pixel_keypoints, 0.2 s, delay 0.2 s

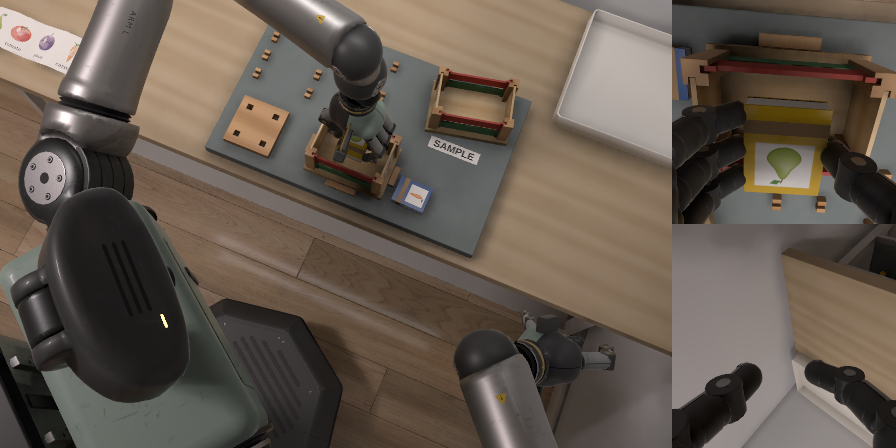R 368 178 988, 76 -2 65, -64 -14 75, 27, tips 0 -23 145, 23 102 129, 0 21 146, -23 102 129. L 34 -150 1194, 0 28 96, -92 -38 11, 45, tips 0 32 144, 23 -31 146, 0 -31 146, -23 -30 146. Base. Camera 1235, 0 -29 -96

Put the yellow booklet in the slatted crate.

R703699500766689498734674502t500500500i500500500m500500500r500500500 L520328504505365503531381504t500473491i500517496m500516496r500516496 B500500500
